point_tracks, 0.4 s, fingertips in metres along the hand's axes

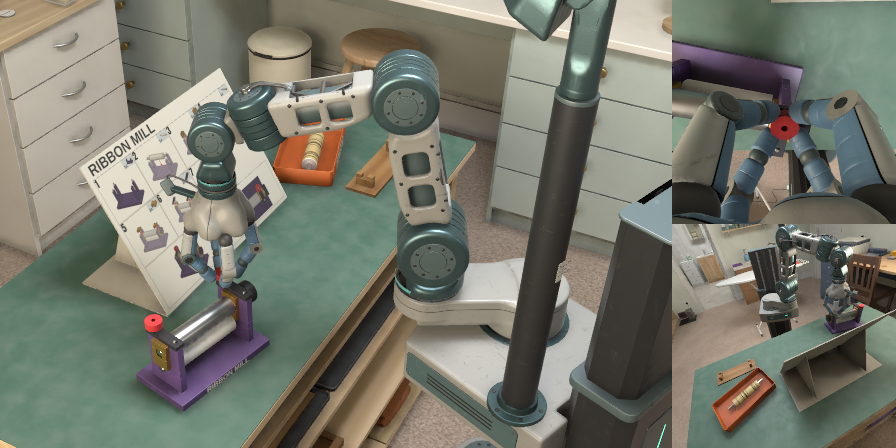R -185 77 1506, -2 81 58, 96 -16 25, 20, tips 0 -19 157, 20 0 157, 0 21 158, -20 0 157. Base. Camera 1090, 2 -81 -59
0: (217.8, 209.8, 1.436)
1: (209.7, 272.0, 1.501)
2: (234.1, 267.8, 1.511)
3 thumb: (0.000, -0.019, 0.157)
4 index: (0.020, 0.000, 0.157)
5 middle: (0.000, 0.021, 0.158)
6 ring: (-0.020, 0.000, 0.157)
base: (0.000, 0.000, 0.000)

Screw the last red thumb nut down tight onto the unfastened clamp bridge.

0: (218.3, 210.0, 1.436)
1: (211.1, 273.0, 1.499)
2: (233.8, 267.2, 1.512)
3 thumb: (0.000, -0.020, 0.157)
4 index: (0.021, 0.000, 0.157)
5 middle: (0.000, 0.022, 0.158)
6 ring: (-0.021, 0.000, 0.157)
